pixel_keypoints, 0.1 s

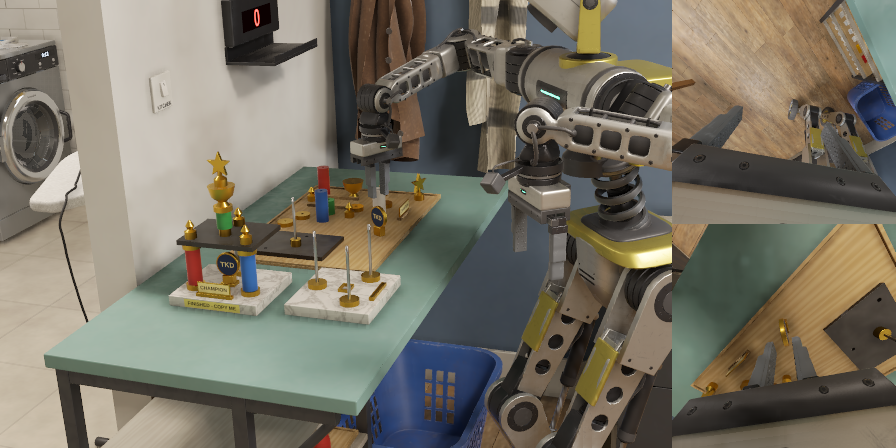R 94 -74 2214, 5 94 33, -80 24 -55, 24. L 302 49 1490, 5 94 34, -26 -31 91, 110. Base. Camera 793, -5 -94 -34

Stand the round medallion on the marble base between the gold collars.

R539376501548451501533457501 L700434500 B500500500
